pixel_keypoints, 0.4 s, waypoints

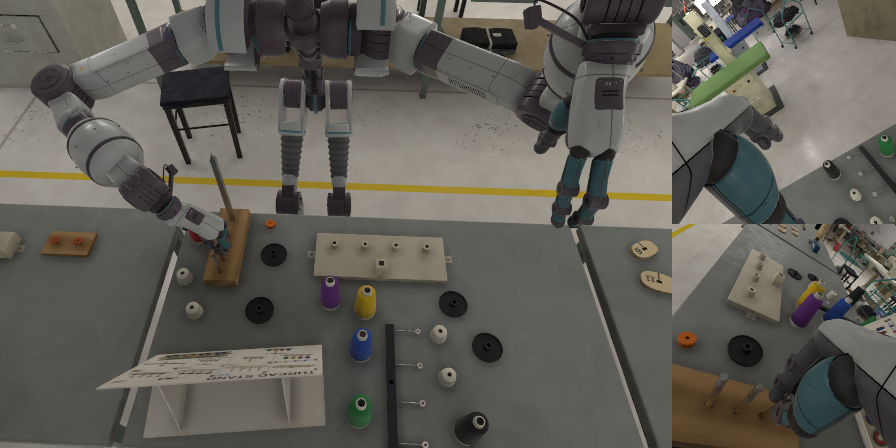R -326 58 1160, 0 57 82, 95 25 -18, 0, tips 21 47 153, 33 65 155, 9 67 154. L 327 -68 642, -1 58 82, 5 -82 58, 119, tips 21 14 152, 30 -130 154, 6 -130 154. Base. Camera 1850, 0 -58 -81

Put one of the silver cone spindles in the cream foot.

R367458436376501442382504441t500503499i500498499m500499500 L755338500 B500500500
